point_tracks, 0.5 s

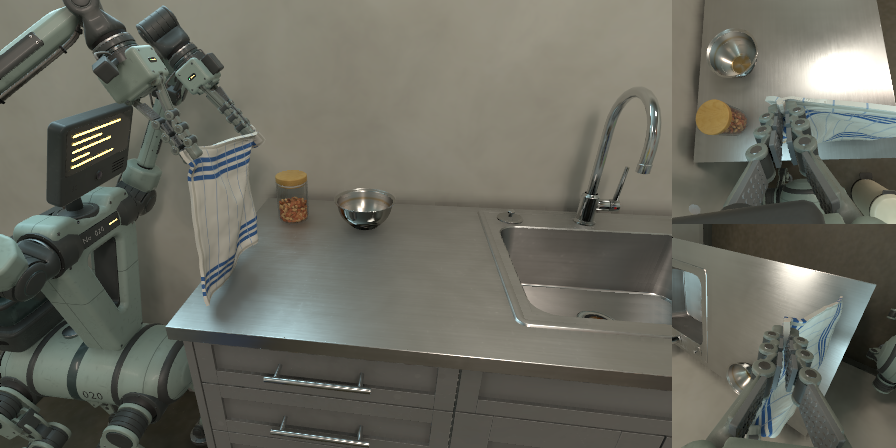R -243 -121 680, 51 80 31, -84 40 35, 2. L -191 -200 871, 61 72 33, -2 44 -90, 4. Camera 1406, -2 -90 -44
0: (139.6, 83.0, 0.643)
1: (192.3, 146.0, 0.676)
2: (182.4, 152.4, 0.684)
10: (203.9, 80.3, 0.831)
11: (243.2, 129.2, 0.860)
12: (245.8, 126.6, 0.882)

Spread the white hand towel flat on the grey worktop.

0: (187.0, 101.5, 0.644)
1: (234.6, 165.6, 0.678)
2: (224.6, 170.8, 0.686)
10: (236.9, 95.6, 0.835)
11: (274.9, 143.7, 0.865)
12: (276.6, 141.2, 0.883)
